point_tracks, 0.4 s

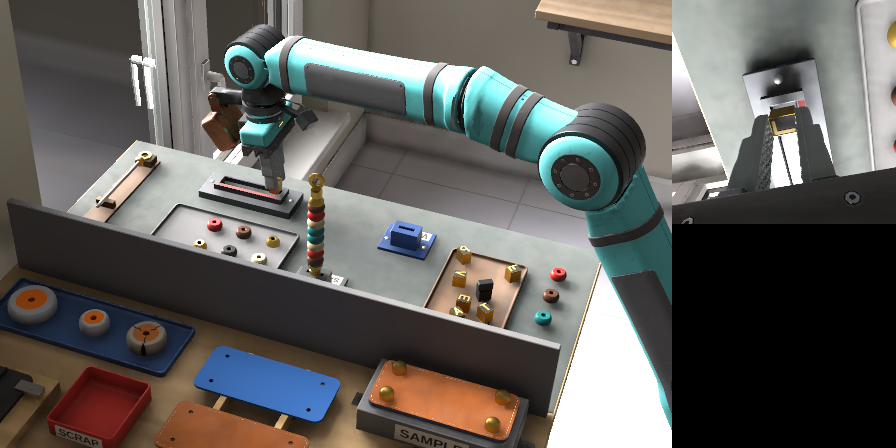R -102 -77 1874, 9 82 57, -35 56 -75, 19. Base. Camera 1127, 3 -80 -60
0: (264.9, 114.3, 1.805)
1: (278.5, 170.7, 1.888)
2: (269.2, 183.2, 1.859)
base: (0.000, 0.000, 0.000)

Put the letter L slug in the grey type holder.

0: (265.6, 120.5, 1.812)
1: (278.2, 177.6, 1.892)
2: (270.7, 187.7, 1.868)
